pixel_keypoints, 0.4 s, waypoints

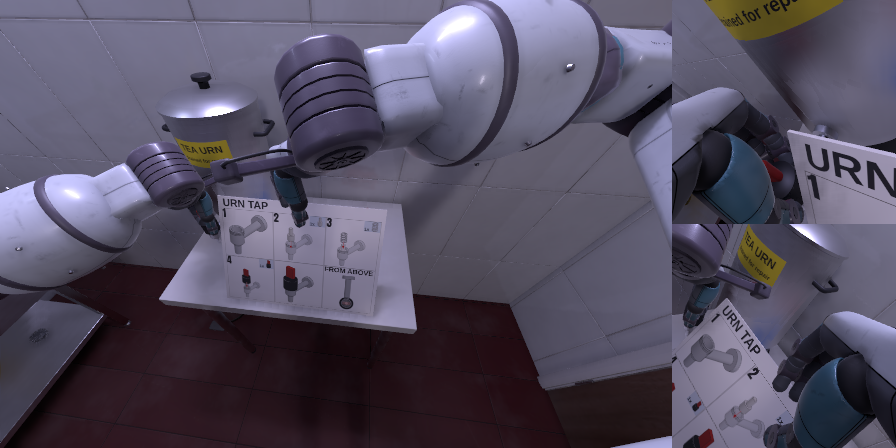R -79 -31 428, -3 64 77, -40 -71 58, 36, tips 21 30 153, 33 86 154, 9 87 154. L -343 -3 603, -1 68 73, 67 55 -50, 34, tips 21 -30 154, 34 -85 155, 9 -85 155. Base. Camera 629, 0 -68 -74

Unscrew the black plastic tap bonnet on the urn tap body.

R450391500463492496454459503t500500500i500500500m500500500 L352444503376508494370487508t500502500i500496500m500496500 B500500500
